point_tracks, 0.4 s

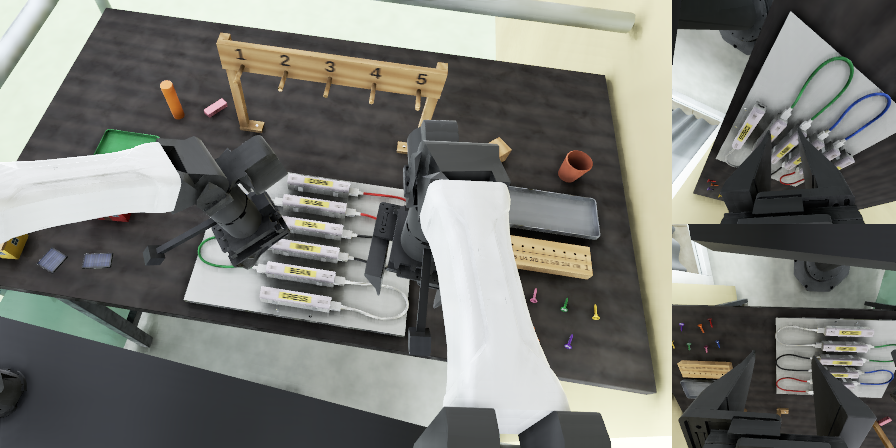R 98 98 608, 1 43 90, -97 -21 10, 75. L -155 54 744, 22 40 89, -49 -74 45, 35. Camera 781, 3 -45 -89
0: (421.8, 264.0, 0.500)
1: (441.5, 302.2, 0.603)
2: (372.8, 286.7, 0.613)
10: (208.2, 227.8, 0.637)
11: (235.8, 242.9, 0.756)
12: (248.9, 268.5, 0.732)

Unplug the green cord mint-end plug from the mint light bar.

10: (204.0, 203.9, 0.677)
11: (245.4, 222.7, 0.790)
12: (244.0, 250.7, 0.763)
